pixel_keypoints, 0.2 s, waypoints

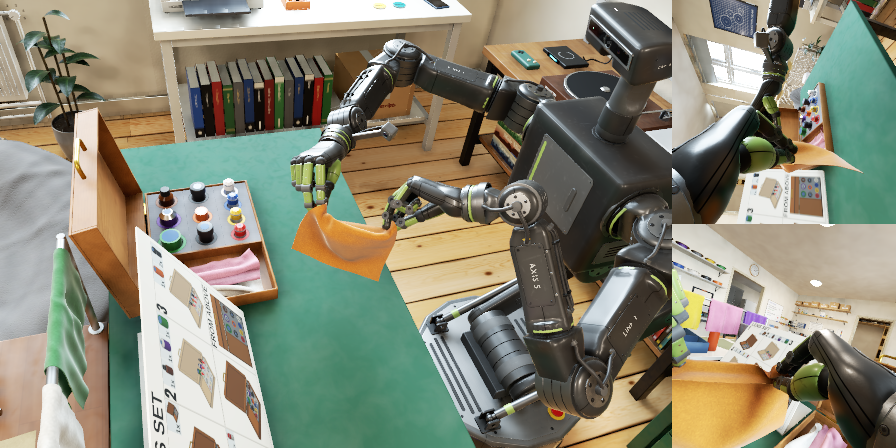R -33 -28 962, -12 98 -15, -44 -19 -88, 0, tips 15 42 125, 24 50 126, 6 50 126, -10 43 56, -22 41 51. L 99 1 941, -71 60 38, 49 80 -34, 0, tips 15 -43 126, 25 -51 126, 7 -50 127, -10 -43 56, -22 -42 51. Base. Camera 1635, 8 -72 -69

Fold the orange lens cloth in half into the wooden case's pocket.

R484372483476473498471471498t502516494i498492497m499493496r500500500l501499501 L604424515554497510547483507t501480493i497509497m498511494r500500500l500500500 B500500500
